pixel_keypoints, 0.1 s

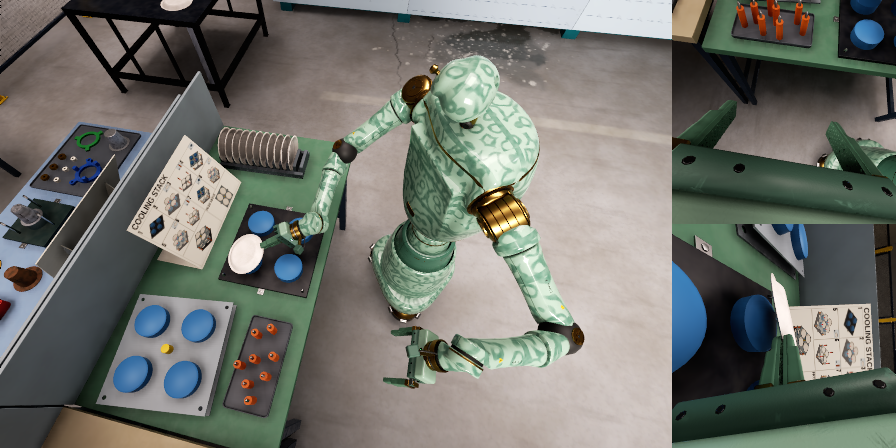R -258 77 1141, -90 39 20, -35 -38 -85, 1. L 148 343 822, -62 31 72, 26 -79 56, 110. Base. Camera 1127, -2 -49 -87

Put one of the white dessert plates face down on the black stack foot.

R457511502429532498427530507
